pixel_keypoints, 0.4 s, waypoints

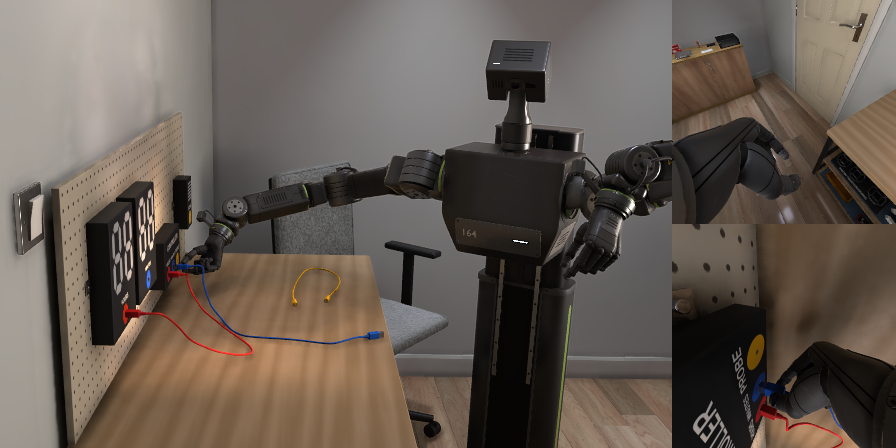R -368 104 1880, -56 23 -80, 3 97 25, 2, tips 13 28 104, 13 48 106, 5 38 53, -8 35 48, -18 35 44. L 388 73 1287, -49 73 48, 13 -48 87, 13, tips 12 -21 104, 13 -57 105, 6 -36 62, -8 -34 55, -18 -32 50. Base. Camera 654, 3 -97 -24

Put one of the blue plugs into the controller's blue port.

R381543500348557500348566499t502512497i502487495m500500500r500501499l500500500 L775485500727555502730572498t500500501i500500500r500499500l500500499 B500500500
